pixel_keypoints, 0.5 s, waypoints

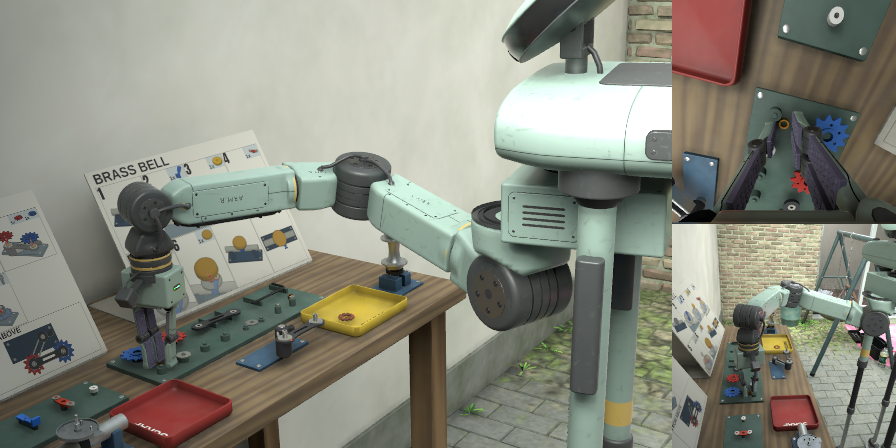R -277 208 1520, 5 95 30, -92 -8 39, 19. Camera 675, -4 -95 -30

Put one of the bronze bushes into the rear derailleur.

R318589500334696502319692498
